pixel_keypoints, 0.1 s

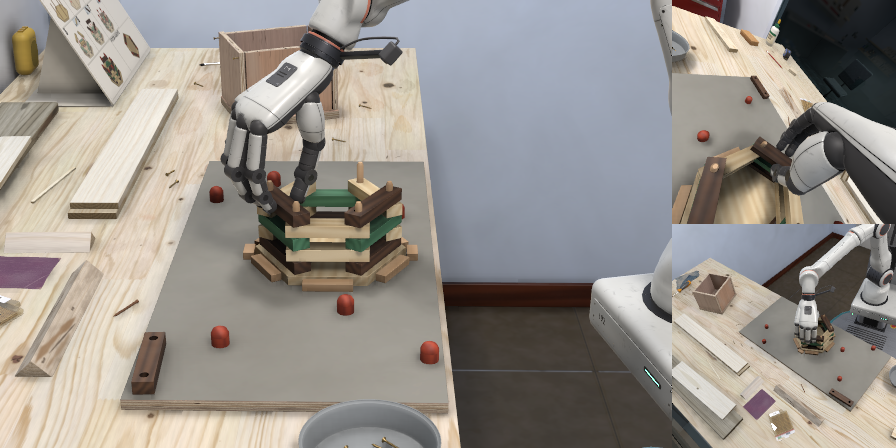R -74 -42 1561, 1 92 40, -85 22 -48, 28, tips 22 44 176, 30 93 178, 6 92 177, -18 91 173, -39 91 155. Base. Camera 736, -1 -91 -42

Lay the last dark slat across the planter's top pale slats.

R441313494463431496426443492t499493501i500504500m500504500r500507500l500510500 B500500500
